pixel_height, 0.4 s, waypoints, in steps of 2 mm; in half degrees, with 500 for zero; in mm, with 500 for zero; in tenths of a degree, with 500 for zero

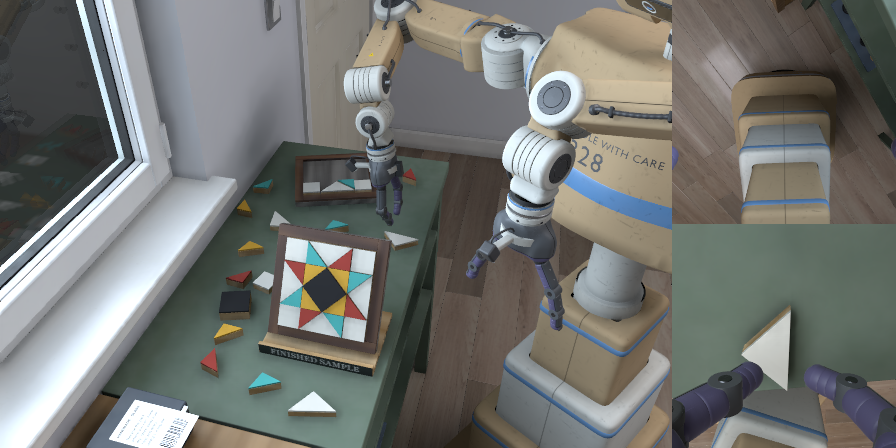R 102 838 1143, 17 98 -7, 43 -1 90, 25, tips 0 -21 146, 0 20 147. L 242 657 688, 0 100 0, -66 0 75, 126, tips 0 75 146, 0 -74 147. Base. Camera 1730, -2 60 80, 100 3 0

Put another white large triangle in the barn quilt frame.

R397221442498498498501t500500500i500500500 L512293537500500500500 B500500500
